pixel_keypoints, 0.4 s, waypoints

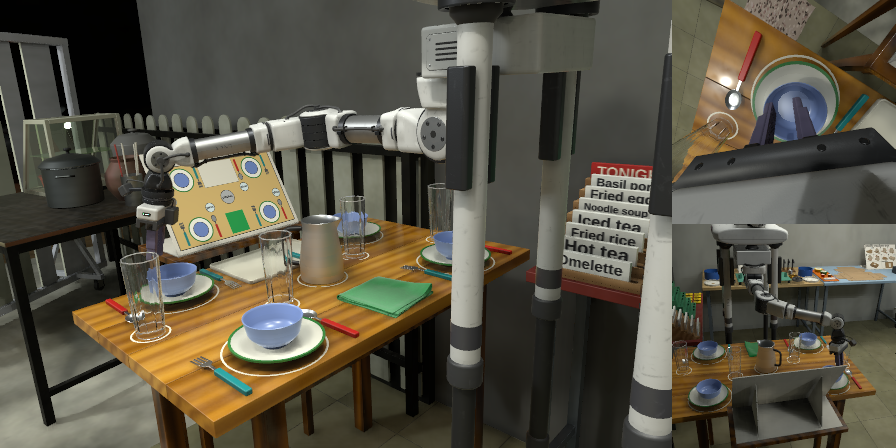R -416 65 1207, -14 95 28, 8 -27 96, 25. Base. Camera 1216, -5 -96 -27

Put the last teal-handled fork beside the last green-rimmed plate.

R367452574371527569362522558 B500500500
